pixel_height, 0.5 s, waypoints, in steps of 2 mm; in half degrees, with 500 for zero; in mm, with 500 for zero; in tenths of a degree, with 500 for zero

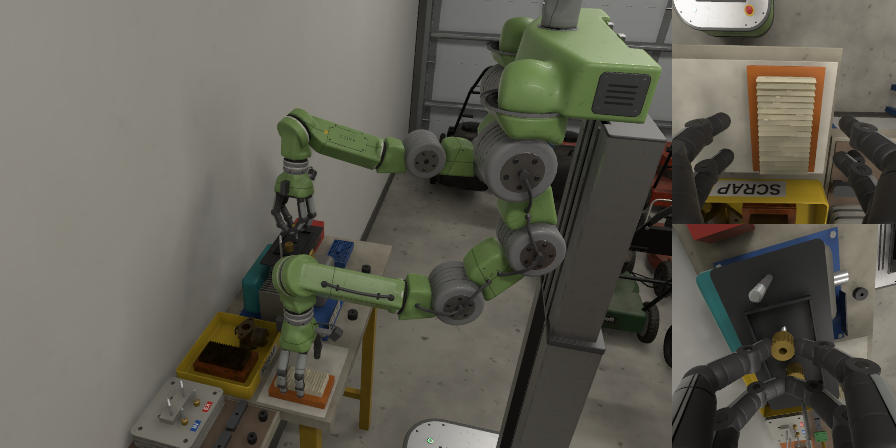R -107 677 1111, -8 99 -14, 88 0 -48, 12, tips 19 -15 146, 18 14 146, -18 6 143, -18 -5 143. L -72 847 800, 0 100 0, -28 0 -96, 95, tips 19 56 147, 18 -55 147, -18 -55 147, -18 55 147. Base. Camera 1771, 0 51 86, 100 0 0

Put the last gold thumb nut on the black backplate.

R292228545500500500488t500518492i500476488m500484491r500517491 L300369462t500500500i500500500m500500500r500500500 B500500500
